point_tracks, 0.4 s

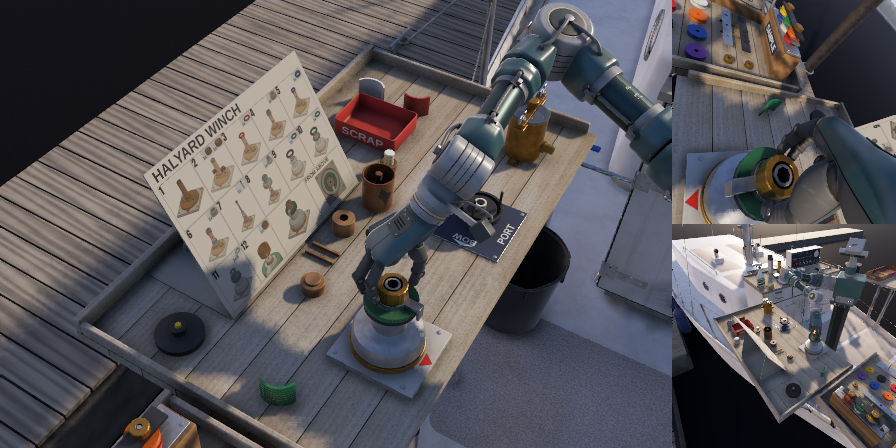R 88 95 1227, 0 71 71, -93 27 -26, 54, tips 15 12 125, 24 81 126, 6 81 125, -10 40 64, -21 39 58. Base. Camera 1094, 1 -71 -71
0: (395.9, 230.3, 1.142)
1: (413.6, 277.6, 1.237)
2: (370.0, 291.6, 1.217)
3: (0.015, 0.012, 0.125)
4: (0.024, 0.081, 0.126)
5: (0.006, 0.081, 0.125)
6: (-0.010, 0.040, 0.064)
7: (-0.021, 0.039, 0.058)
base: (0.000, 0.000, 0.000)

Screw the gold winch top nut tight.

0: (395.5, 230.1, 1.141)
1: (402.2, 269.3, 1.248)
2: (380.9, 301.3, 1.202)
6: (-0.010, 0.040, 0.066)
7: (-0.022, 0.039, 0.059)
